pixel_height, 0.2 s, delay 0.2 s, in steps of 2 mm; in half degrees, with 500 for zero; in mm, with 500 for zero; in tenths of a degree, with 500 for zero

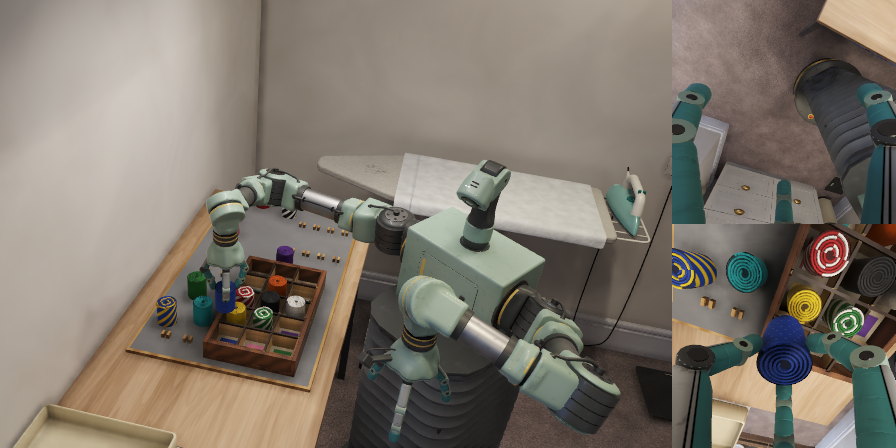R -177 1030 1249, 0 100 0, 94 0 -33, 48, tips 0 -31 146, 28 16 147, -28 16 146. L 217 887 795, 0 100 0, -68 1 74, 142, tips 0 82 147, 71 -41 147, -71 -41 147. Base. Camera 2014, 6 54 84, 99 -10 0

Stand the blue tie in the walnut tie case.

R226306478500500500485t500510497i487493495m513493495 L403400563 B500500500
